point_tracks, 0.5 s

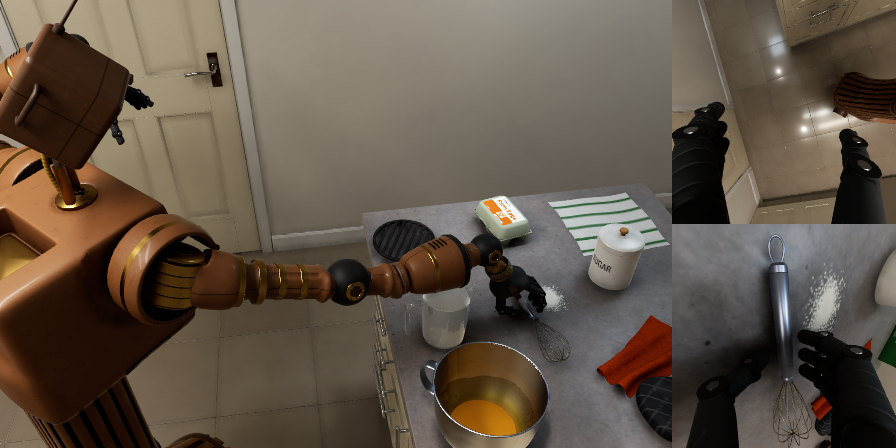R 471 207 1537, 56 63 54, 81 -56 -18, 32, tips 0 -26 144, 23 24 146, 0 24 146, -23 24 146. L -561 -284 1696, 40 65 64, -22 75 -62, 126, tips 0 76 145, 23 -74 147, 0 -74 147, -23 -74 147. Camera 1193, -5 -77 -64
0: (504.9, 278.0, 1.472)
1: (515.5, 311.7, 1.542)
2: (533.6, 300.4, 1.533)
3: (0.000, -0.026, 0.144)
4: (0.023, 0.024, 0.146)
5: (0.000, 0.024, 0.146)
6: (-0.023, 0.024, 0.146)
10: (102.4, 84.7, 1.618)
11: (118.7, 137.2, 1.650)
12: (141.6, 102.7, 1.741)
13: (0.000, 0.076, 0.145)
14: (0.023, -0.074, 0.147)
15: (0.000, -0.074, 0.147)
16: (-0.023, -0.074, 0.147)

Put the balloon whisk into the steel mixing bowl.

0: (505.7, 279.5, 1.475)
1: (518.4, 311.3, 1.545)
2: (531.8, 303.1, 1.538)
3: (0.000, -0.018, 0.145)
4: (0.023, 0.017, 0.146)
5: (0.000, 0.017, 0.146)
6: (-0.023, 0.017, 0.146)
10: (102.9, 84.6, 1.619)
11: (119.2, 137.2, 1.651)
12: (142.1, 102.7, 1.741)
